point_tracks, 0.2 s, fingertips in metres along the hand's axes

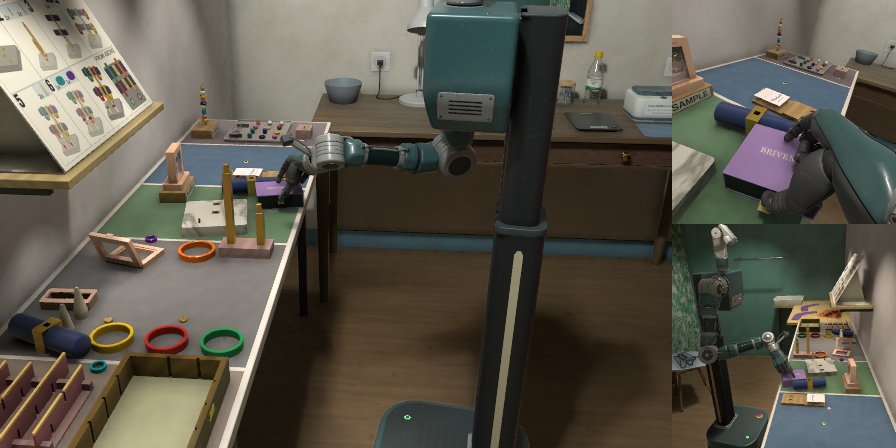R -144 -94 1764, -53 73 44, -14 -59 80, 47, tips 14 4 124, 15 90 125, 6 44 75, -10 40 66, -21 39 59. Base. Camera 707, 0 -91 -42
0: (303.0, 151.0, 1.711)
1: (280.6, 193.9, 1.737)
2: (278.8, 179.8, 1.791)
3 thumb: (0.014, 0.004, 0.124)
4 index: (0.015, 0.090, 0.125)
5 middle: (0.006, 0.044, 0.075)
6 ring: (-0.010, 0.040, 0.066)
7 little: (-0.021, 0.039, 0.059)
base: (0.000, 0.000, 0.000)

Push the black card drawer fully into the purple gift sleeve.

0: (303.1, 149.8, 1.709)
1: (280.7, 192.8, 1.735)
2: (278.8, 178.9, 1.788)
3 thumb: (0.014, 0.005, 0.124)
4 index: (0.014, 0.089, 0.125)
5 middle: (0.005, 0.044, 0.074)
